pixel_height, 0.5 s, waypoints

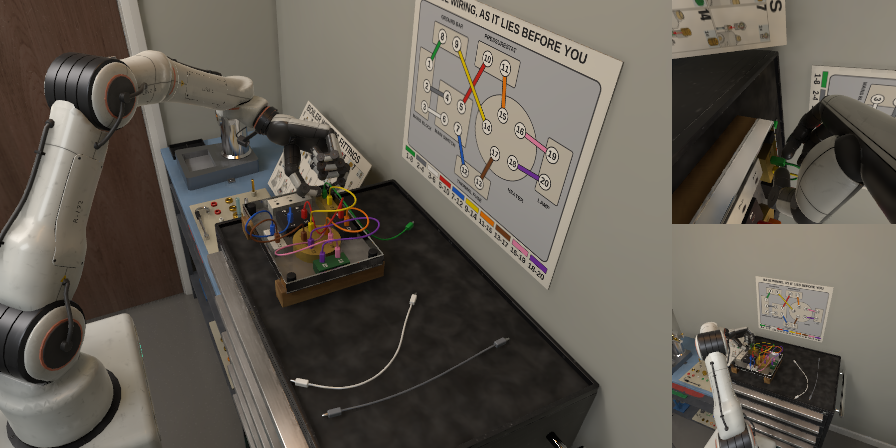R -17 657 974, 33 60 -73, 91 0 41, 3, tips 24 48 155, 25 85 157, 9 60 103, -14 59 91, -31 57 82. Base. Camera 740, 0 60 80, 100 0 0

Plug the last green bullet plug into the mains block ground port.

R326189093500500500505t500497500i500503500m500501502r500499503l501498502 B500500500
